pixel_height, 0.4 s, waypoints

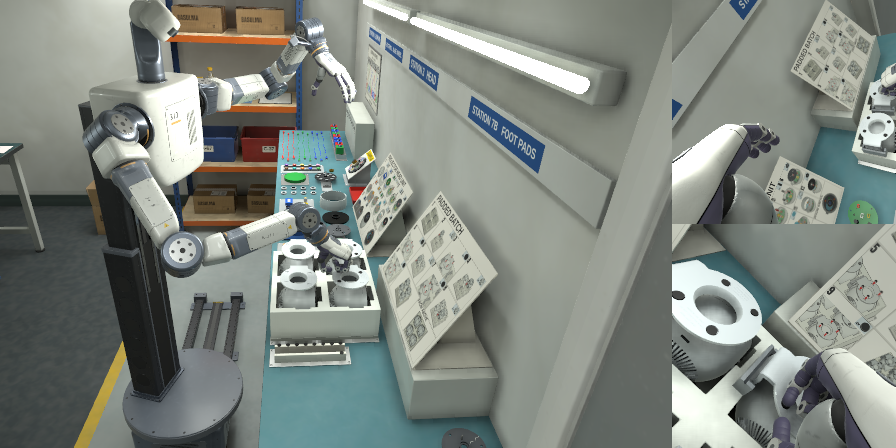R 25 768 1147, -5 100 -2, 97 5 26, 4, tips 17 33 106, 18 60 107, 7 43 74, -10 40 66, -21 40 59. L -5 357 1564, 0 100 0, -81 0 59, 96, tips 15 21 118, 21 -114 119, 4 -115 121, -13 -115 117, -28 -113 96. Base. Camera 929, 2 47 88, 100 -4 0

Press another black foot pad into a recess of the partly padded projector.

R333272164500500500501t500500500i500501501m500500500l500500500 L329096572t500500500i500499499m500499499r500501500l500500500 B500500500
